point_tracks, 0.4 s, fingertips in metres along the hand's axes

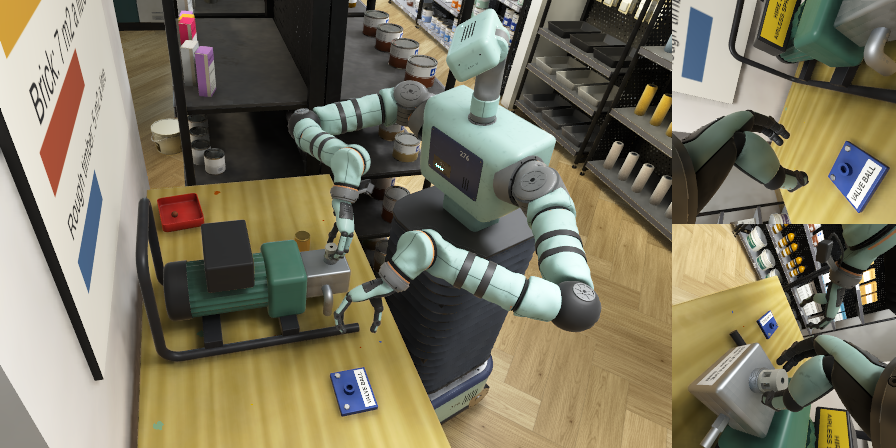R -7 56 1169, -41 75 51, 22 63 -75, 40, tips 13 13 104, 20 65 106, 6 65 105. L 45 206 1001, -11 95 29, 99 7 16, 49, tips 12 -8 104, 20 -70 105, 5 -70 105. Base. Camera 963, 7 -77 -63
0: (354.3, 207.6, 1.108)
1: (329.5, 238.8, 1.191)
2: (334.9, 255.7, 1.147)
3 thumb: (0.013, 0.013, 0.104)
4 index: (0.020, 0.065, 0.106)
5 middle: (0.006, 0.065, 0.105)
10: (365.2, 270.7, 0.966)
11: (374.1, 326.5, 1.007)
12: (340.2, 325.2, 0.996)
13 thumb: (0.012, -0.008, 0.104)
14 index: (0.020, -0.070, 0.105)
15 middle: (0.005, -0.070, 0.105)
base: (0.000, 0.000, 0.000)

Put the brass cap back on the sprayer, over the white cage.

0: (356.2, 203.9, 1.103)
1: (331.1, 235.2, 1.188)
2: (336.8, 252.7, 1.141)
3 thumb: (0.013, 0.012, 0.104)
4 index: (0.020, 0.067, 0.106)
5 middle: (0.006, 0.066, 0.105)
10: (365.3, 270.7, 0.966)
11: (374.2, 326.6, 1.007)
12: (340.3, 325.3, 0.996)
13 thumb: (0.012, -0.009, 0.104)
